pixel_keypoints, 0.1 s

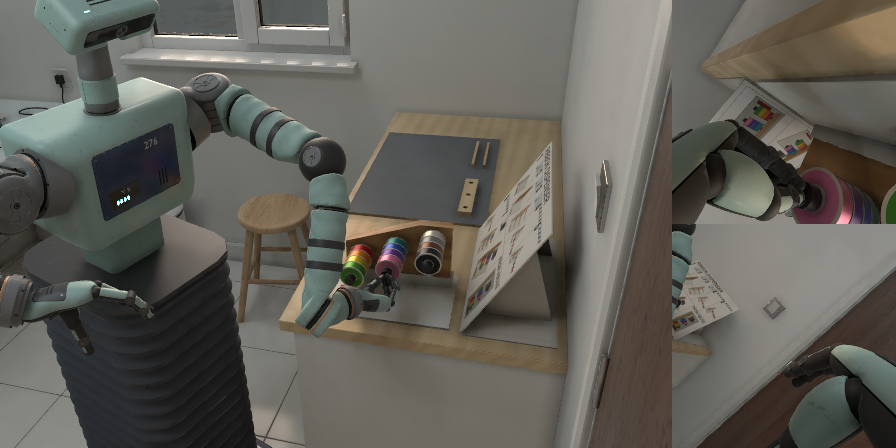R -290 140 846, 53 68 50, 83 -54 -15, 81, tips 13 -10 103, 18 89 104, 3 90 105. L 101 117 1328, 28 -55 79, -91 -40 4, 0, tips 12 -35 104, 18 -42 105, 4 -42 105. Base. Camera 875, -5 -86 -51

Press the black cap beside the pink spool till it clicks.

R213569500t500500500i500500500m500500500 L535635504544576504552580504t501494498i499506498m500501499 B500500500
